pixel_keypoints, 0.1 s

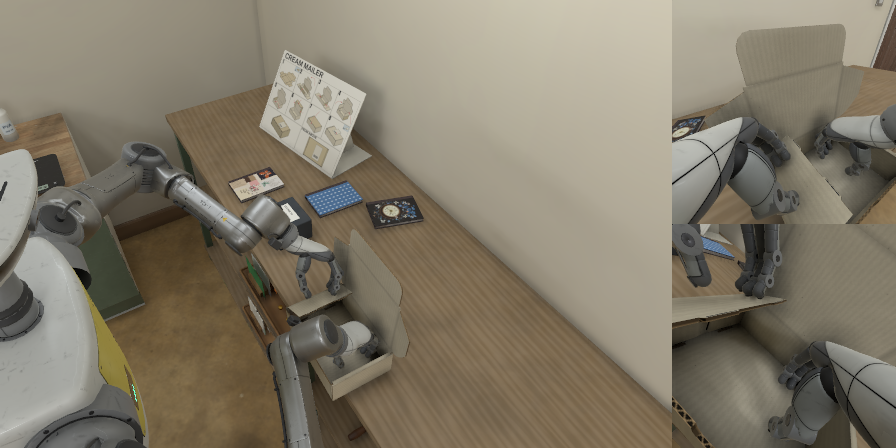R 34 310 1162, 1 71 71, 76 -46 45, 47, tips 13 20 134, 25 82 135, 7 83 135, -11 82 131. L -38 162 1179, 8 95 29, -95 16 -25, 43, tips 14 -22 134, 25 -81 135, 6 -80 135, -11 -81 132. Base. Camera 1056, -1 -71 -70

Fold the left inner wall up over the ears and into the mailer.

R514655507504708508523687505t500500500i500499500m499500501r500500500 L483530497471602504499598498t500501500i501497500m500499500r500500500 B500500500
